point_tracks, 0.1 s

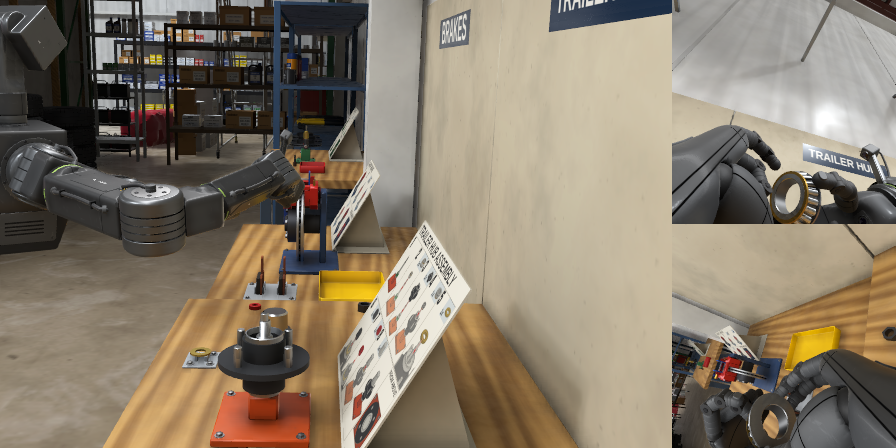R -126 -94 1528, -53 -19 82, 72 41 56, 40, tips 12 11 105, 20 64 105, 5 63 105, -8 35 48, -18 34 43. L -132 -99 1538, 54 19 -82, -44 89 -9, 37, tips 12 -5 95, 13 -73 96, 5 -36 62, -9 -34 55, -18 -33 49. Base. Camera 1368, 2 -98 -21
0: (303.0, 186.7, 1.429)
1: (262.9, 171.2, 1.511)
2: (285.1, 184.1, 1.545)
3: (0.012, 0.011, 0.105)
4: (0.020, 0.064, 0.105)
5: (0.005, 0.063, 0.105)
6: (-0.008, 0.035, 0.048)
7: (-0.018, 0.034, 0.043)
10: (246.2, 168.5, 1.637)
11: (265.4, 187.9, 1.536)
12: (277.7, 163.4, 1.541)
13: (0.012, -0.005, 0.095)
14: (0.013, -0.073, 0.096)
15: (0.005, -0.036, 0.062)
16: (-0.009, -0.034, 0.055)
17: (-0.018, -0.033, 0.049)
base: (0.000, 0.000, 0.000)

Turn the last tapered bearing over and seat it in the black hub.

0: (305.0, 186.5, 1.387)
1: (266.7, 179.2, 1.477)
2: (284.3, 189.2, 1.500)
3: (0.014, 0.030, 0.101)
4: (0.019, 0.054, 0.103)
5: (0.005, 0.053, 0.102)
10: (237.4, 165.9, 1.674)
11: (255.6, 185.5, 1.574)
12: (268.0, 161.7, 1.579)
17: (-0.018, -0.033, 0.050)
